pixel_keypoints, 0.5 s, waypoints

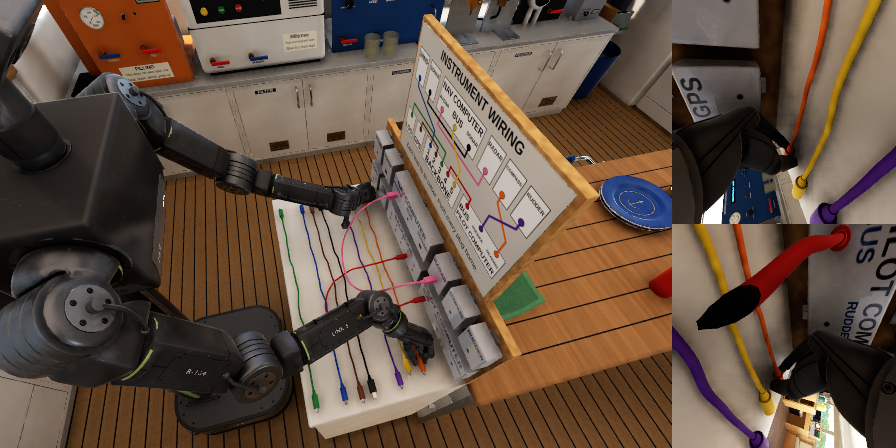R 206 335 802, 16 97 20, 98 -19 12, 3, tips 12 28 105, 13 51 106, 6 36 63, -9 34 55, -18 33 50. L 86 -95 1107, -15 -14 98, -97 19 -12, 3, tips 12 -28 105, 13 -51 107, 6 -37 62, -9 -34 55, -18 -32 50. Base. Camera 1661, -1 -58 -82

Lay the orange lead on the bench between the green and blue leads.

R578632482581701483587698482t503523489i505474487m500500495r500500497l501500496 L533455488522453490527452489t504473488i506529486m500500495r500500497l501500496 B500500500
